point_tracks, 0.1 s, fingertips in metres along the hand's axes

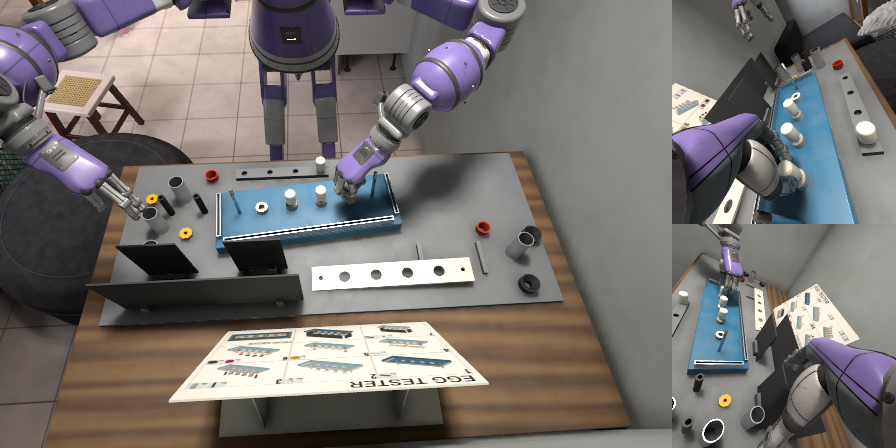R -404 -48 671, -1 49 87, 88 42 -23, 96, tips 15 -12 123, 23 106 124, 6 106 125, -10 40 66. L 37 -86 851, -1 49 87, 85 -45 27, 17, tips 17 -32 124, 24 -64 125, 5 -62 125, -10 -41 57. Base. Camera 797, 1 -49 -87
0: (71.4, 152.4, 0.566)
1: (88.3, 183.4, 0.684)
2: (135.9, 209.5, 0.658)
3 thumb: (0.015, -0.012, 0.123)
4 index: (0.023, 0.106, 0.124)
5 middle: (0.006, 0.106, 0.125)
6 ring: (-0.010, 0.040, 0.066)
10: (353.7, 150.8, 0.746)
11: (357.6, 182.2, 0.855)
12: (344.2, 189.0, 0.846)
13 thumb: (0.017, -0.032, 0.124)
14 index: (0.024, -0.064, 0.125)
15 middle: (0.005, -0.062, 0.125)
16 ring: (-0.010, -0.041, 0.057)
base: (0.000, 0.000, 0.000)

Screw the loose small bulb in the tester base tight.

0: (71.4, 152.1, 0.567)
1: (88.3, 183.2, 0.684)
2: (135.8, 209.2, 0.658)
10: (352.9, 150.6, 0.746)
11: (354.8, 184.8, 0.852)
12: (345.6, 186.0, 0.850)
13 thumb: (0.015, -0.048, 0.119)
14 index: (0.022, -0.056, 0.122)
15 middle: (0.005, -0.056, 0.123)
16 ring: (-0.011, -0.042, 0.056)
